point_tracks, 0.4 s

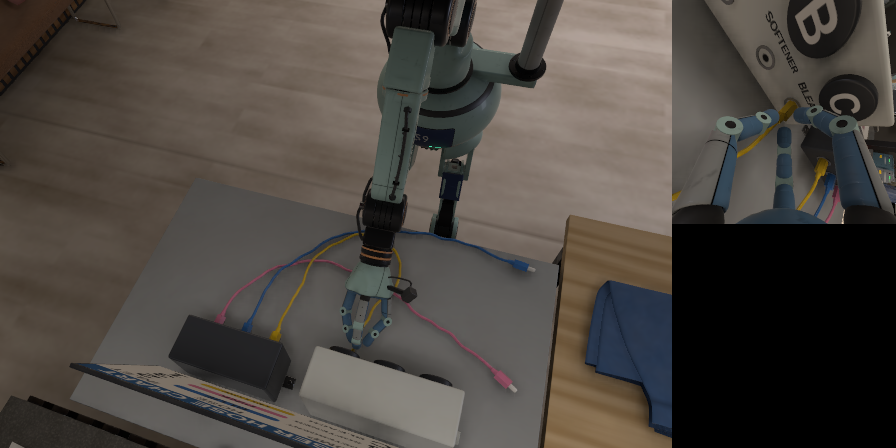R 45 219 956, -18 98 11, -94 -14 -31, 18, tips 0 -15 147, 18 11 146, -13 8 147. Base. Camera 1864, -7 -52 -85
0: (370.5, 276.9, 0.943)
1: (367.7, 338.0, 0.962)
2: (349.2, 336.6, 0.950)
3: (0.000, -0.015, 0.147)
4: (0.018, 0.011, 0.146)
5: (-0.013, 0.008, 0.147)
base: (0.000, 0.000, 0.000)

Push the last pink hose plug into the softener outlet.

0: (391.5, 269.3, 0.918)
1: (401.7, 332.2, 0.932)
2: (383.9, 335.2, 0.915)
5: (-0.014, 0.009, 0.147)
